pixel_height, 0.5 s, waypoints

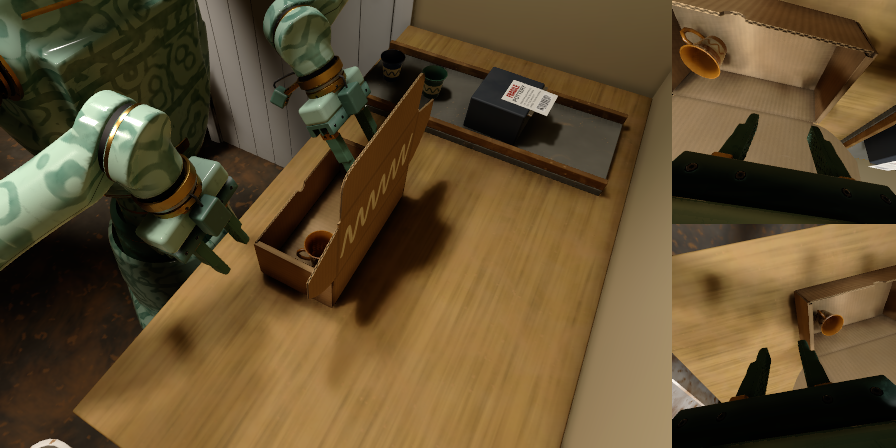R -138 502 326, 29 96 3, 44 -16 88, 37. L 44 528 526, 47 84 -28, 51 0 86, 64. Base. Camera 669, 0 81 59, 100 0 0

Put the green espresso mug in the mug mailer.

R250251190502447476500 L409086145518519519512 B500500500
